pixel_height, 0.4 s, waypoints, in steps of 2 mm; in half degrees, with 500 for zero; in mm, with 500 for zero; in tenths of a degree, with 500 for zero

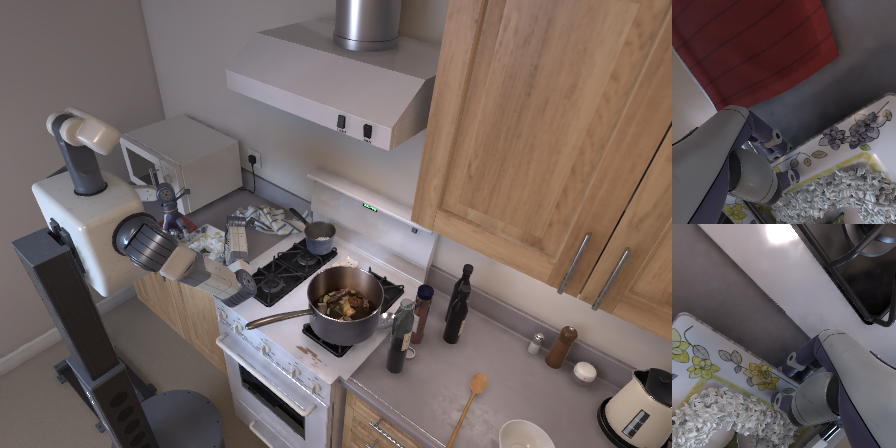R -411 1203 1322, -69 64 35, 49 76 -42, 1, tips 13 38 124, 22 53 125, 3 54 125, -11 43 56, -22 42 51. L -594 1203 1437, 60 64 -47, 59 -76 -27, 1, tips 15 -36 124, 24 -51 126, 6 -52 124, -11 -43 56, -22 -42 51. Base. Camera 2145, 2 61 80, 100 -4 0

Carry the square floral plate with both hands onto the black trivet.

R223258472499500499504t500498500i500503500m499502500r500500500l501500500 L186239471501500501504t500503500i500498500m500498500r501501501l500500500 B500500500
